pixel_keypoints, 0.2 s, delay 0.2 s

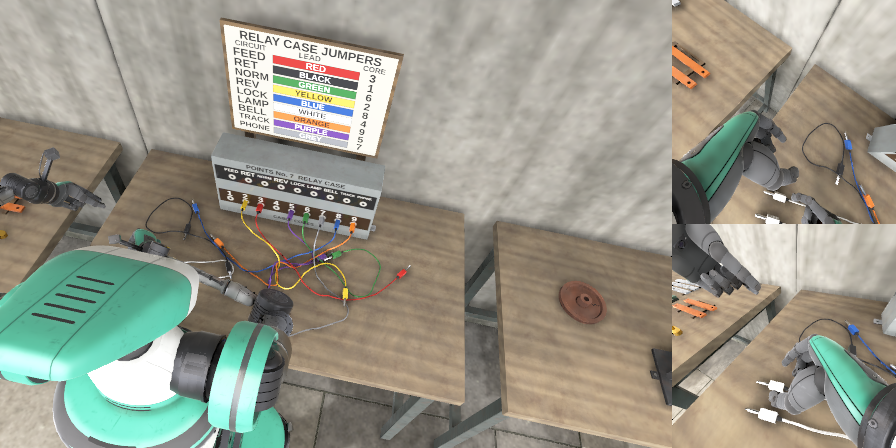R -616 81 1268, -71 44 55, -2 -79 61, 27, tips 15 17 124, 15 76 125, 6 44 74, -10 40 66, -22 39 59. L -688 -65 1242, 65 37 66, 58 32 -75, 27, tips 15 -17 125, 15 -76 125, 7 -43 74, -10 -40 66, -21 -39 59. Base. Camera 2055, 11 -59 -80

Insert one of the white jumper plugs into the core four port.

R310521511289553513293537507t500500500i500500500m500500499r500500500l501500500 L219439500265469497262461502t500500500i499500501m500500500r500500500l501500499 B500500500
